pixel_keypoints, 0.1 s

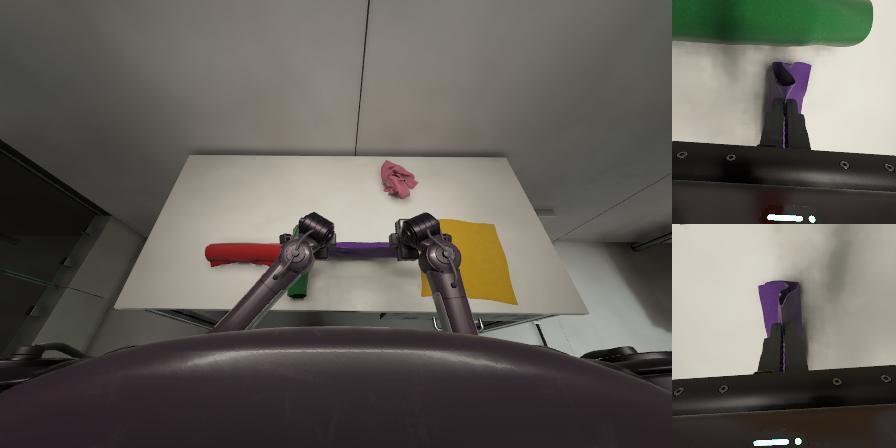R 195 71 732, 0 27 96, 0 96 -27, 2. L -44 71 733, 0 27 96, 0 -96 27, 2. Base. Head 0 58. Camera 1642, 0 -53 -85

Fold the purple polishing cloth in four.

R571537503560536506560550504 L483536504485536506485550504 B500500500 E500500
